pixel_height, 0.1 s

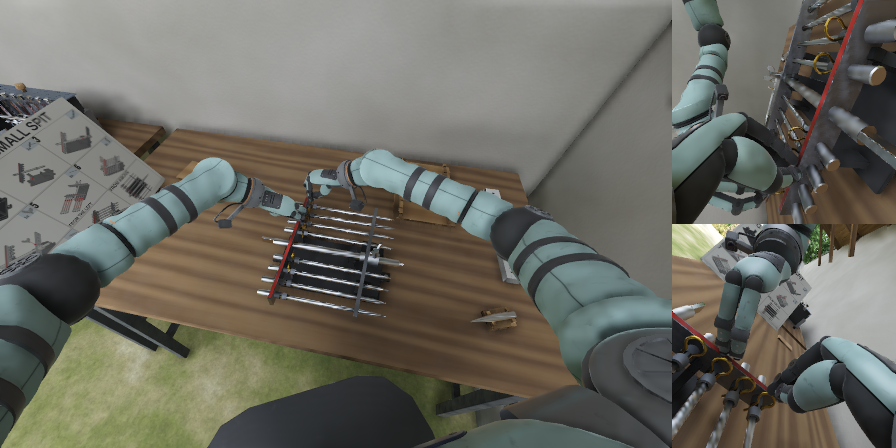R -52 500 491, -33 94 11, -88 -35 32, 0, tips 11 41 102, 17 38 104, 4 40 104. L -90 510 434, 27 87 40, -95 16 27, 3, tips 13 -31 104, 18 -46 105, 3 -47 105. Base. Camera 614, 2 78 63, 100 -2 0

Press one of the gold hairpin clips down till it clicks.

R311196112500500500500t500500498i502500500m499500500 L295218093500500501503t500500501i502495502m500500500
